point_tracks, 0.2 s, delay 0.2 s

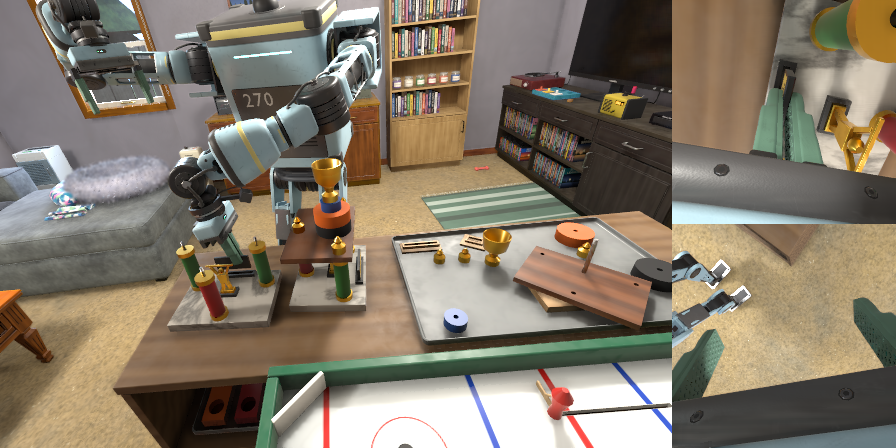R -506 -288 762, 28 90 34, -66 44 -61, 110. L -229 77 741, 30 82 49, -3 52 -85, 4. Base. Camera 1301, -10 -85 -52
0: (95.5, 47.4, 0.721)
1: (150.1, 96.7, 0.801)
2: (91.7, 107.9, 0.722)
10: (210.6, 213.2, 0.682)
11: (234.7, 259.7, 0.730)
12: (237.7, 253.2, 0.751)
base: (0.000, 0.000, 0.000)

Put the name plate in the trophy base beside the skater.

0: (95.6, 47.5, 0.721)
1: (150.2, 96.8, 0.802)
2: (91.9, 108.1, 0.722)
10: (212.8, 220.3, 0.692)
11: (236.6, 265.0, 0.742)
12: (239.1, 259.7, 0.759)
